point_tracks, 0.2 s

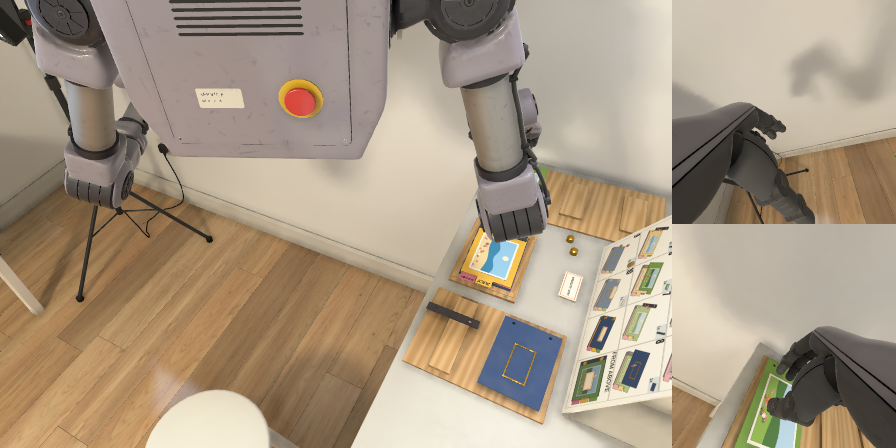R 410 -164 1206, 5 69 73, 52 -64 57, 33, tips 15 23 125, 23 71 125, 5 71 125, -11 40 66, -27 38 59. L -399 -267 1280, 5 68 73, -9 73 -68, 96, tips 15 12 123, 26 -105 124, 5 -106 125, -16 -106 122, -40 -102 103. Base. Camera 1619, -5 -69 -73
0: (517.1, 111.9, 1.119)
1: (502.8, 160.6, 1.191)
2: (510.0, 148.3, 1.221)
3: (0.015, 0.023, 0.125)
4: (0.023, 0.071, 0.125)
5: (0.005, 0.071, 0.125)
6: (-0.011, 0.040, 0.066)
7: (-0.027, 0.038, 0.059)
10: (163.8, 75.5, 1.193)
11: (171.0, 131.7, 1.241)
12: (184.6, 104.8, 1.320)
13: (0.015, 0.012, 0.123)
14: (0.026, -0.105, 0.124)
15: (0.005, -0.106, 0.125)
16: (-0.016, -0.106, 0.122)
17: (-0.040, -0.102, 0.103)
base: (0.000, 0.000, 0.000)

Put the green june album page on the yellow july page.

0: (521.2, 110.5, 1.113)
1: (501.8, 160.3, 1.185)
2: (519.2, 146.3, 1.216)
3: (0.015, 0.011, 0.125)
4: (0.024, 0.082, 0.125)
5: (0.005, 0.082, 0.125)
6: (-0.012, 0.040, 0.066)
10: (163.8, 75.5, 1.193)
11: (170.9, 131.6, 1.241)
12: (184.6, 104.8, 1.320)
